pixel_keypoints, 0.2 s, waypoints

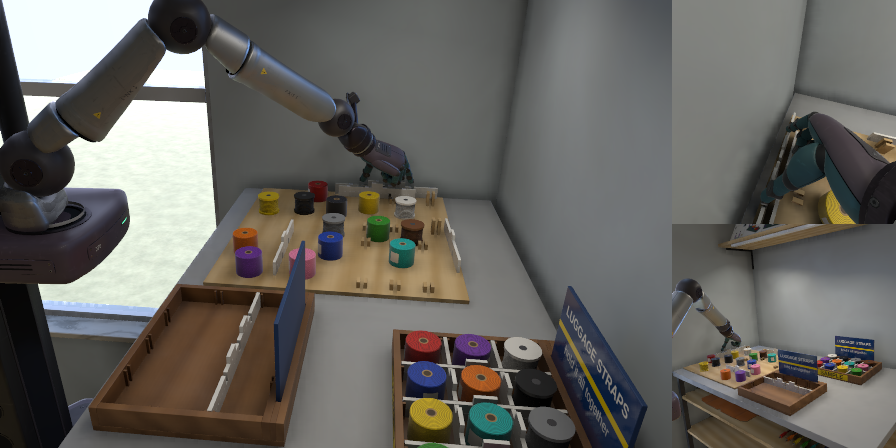R 122 -108 1226, 4 56 83, 100 5 -8, 68, tips 15 -10 124, 16 104 124, 6 44 74, -10 40 66, -21 39 59. Base. Camera 455, 2 -91 -41

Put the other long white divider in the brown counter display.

R552383502t500500500i500500500m500500500r500500500l500500500
